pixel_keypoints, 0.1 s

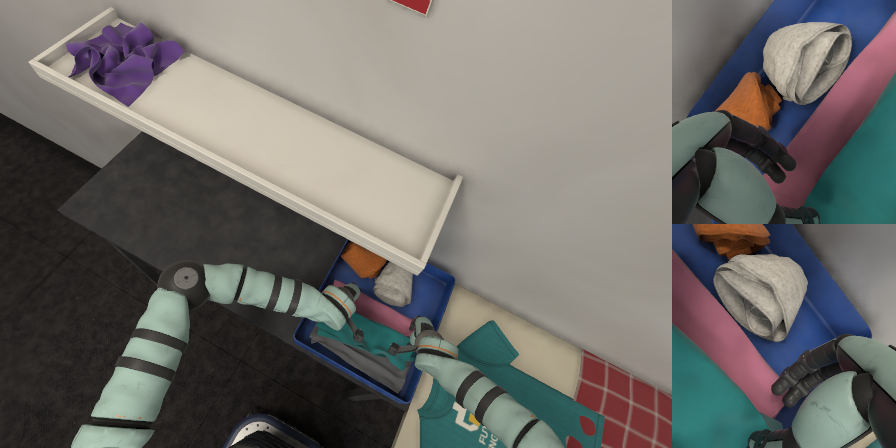R 193 288 917, -16 56 81, 34 -74 58, 32, tips 13 17 105, 18 62 105, 3 62 105. L 24 211 932, -19 54 82, -53 65 -55, 32, tips 12 -17 104, 17 -62 105, 3 -62 105. Base. Camera 1776, 12 -45 -89

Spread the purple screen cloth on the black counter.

R594644470574682475579650478t500499500i500500500m500500500 L519591472503631476515604480t500501500i500500500m500500500 B500500500
